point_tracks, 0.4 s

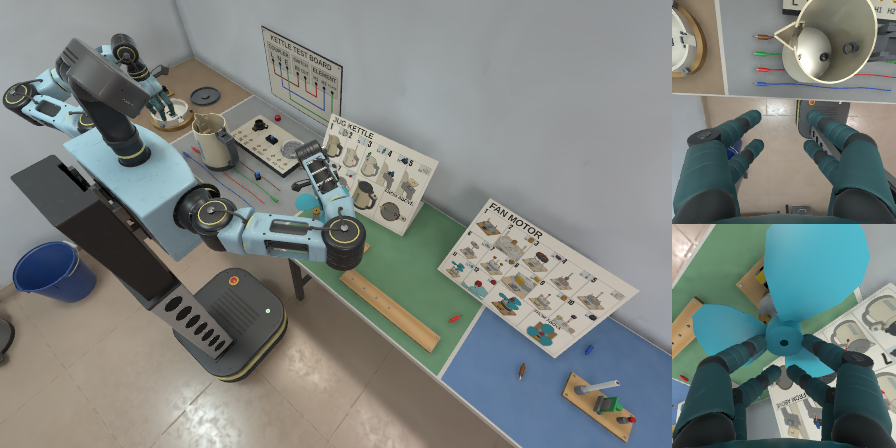R -19 -77 1061, 23 50 83, -21 -81 54, 33, tips 19 -24 131, 19 25 131, -19 10 128, -19 -11 128. L -613 -398 1149, 6 54 84, 79 49 -37, 46, tips 19 31 131, 19 -31 131, -19 -31 131, -19 31 131. Base. Camera 1020, 2 -56 -83
0: (319.2, 176.8, 0.961)
1: (330.9, 205.9, 1.047)
2: (327.6, 193.4, 1.076)
3: (0.019, -0.024, 0.131)
4: (0.019, 0.025, 0.131)
5: (-0.019, 0.010, 0.128)
6: (-0.019, -0.011, 0.128)
10: (142.7, 79.3, 1.048)
11: (167.1, 113.7, 1.136)
12: (156.2, 106.9, 1.161)
13: (0.019, 0.031, 0.131)
14: (0.019, -0.031, 0.131)
15: (-0.019, -0.031, 0.131)
16: (-0.019, 0.031, 0.131)
base: (0.000, 0.000, 0.000)

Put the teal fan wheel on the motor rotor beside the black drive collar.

0: (319.1, 178.1, 0.965)
1: (330.3, 205.1, 1.055)
2: (328.0, 196.1, 1.075)
3: (0.019, -0.014, 0.129)
4: (0.019, 0.010, 0.127)
6: (-0.019, -0.011, 0.127)
10: (142.7, 79.4, 1.048)
11: (167.1, 113.8, 1.136)
12: (156.1, 106.9, 1.161)
